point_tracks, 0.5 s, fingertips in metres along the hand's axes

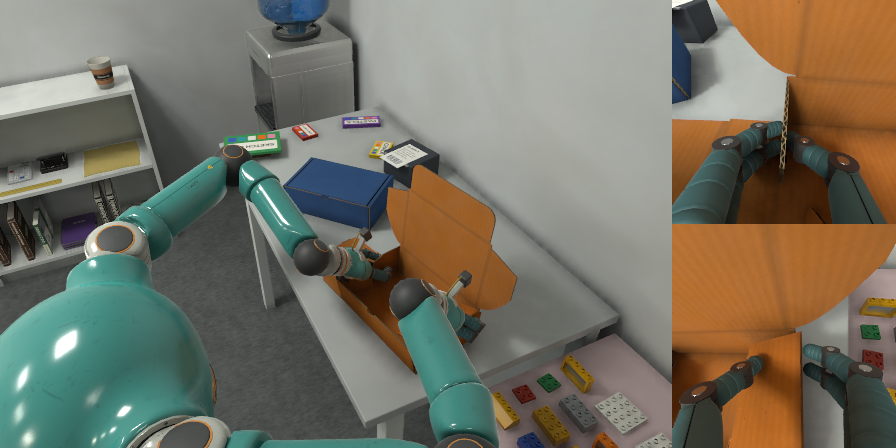R 240 179 1024, 51 25 82, 63 54 -56, 43, tips 0 -31 146, 12 29 147, -12 29 147. L 112 101 1206, 68 15 72, 58 49 -65, 0, tips 0 7 145, 12 -7 146, -12 -7 146. Base. Camera 855, -4 -79 -62
0: (437.1, 308.2, 0.926)
1: (446.8, 305.2, 1.042)
2: (471.7, 325.9, 1.007)
3 thumb: (0.000, -0.031, 0.146)
4 index: (0.012, 0.029, 0.147)
5 middle: (-0.012, 0.029, 0.147)
10: (349.2, 262.2, 1.120)
11: (386.8, 269.8, 1.199)
12: (381.2, 265.0, 1.212)
13 thumb: (0.000, 0.007, 0.145)
14 index: (0.012, -0.007, 0.146)
15 middle: (-0.012, -0.007, 0.146)
base: (0.000, 0.000, 0.000)

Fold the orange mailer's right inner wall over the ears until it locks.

0: (452.3, 305.4, 0.905)
1: (445.0, 304.9, 1.027)
2: (470.6, 327.6, 1.000)
3 thumb: (0.000, -0.030, 0.145)
4 index: (0.012, 0.030, 0.147)
5 middle: (-0.012, 0.030, 0.147)
10: (348.0, 268.9, 1.128)
11: (385.8, 273.7, 1.208)
12: (380.2, 268.8, 1.221)
13 thumb: (0.000, -0.005, 0.139)
14 index: (0.012, 0.003, 0.142)
15 middle: (-0.012, 0.003, 0.141)
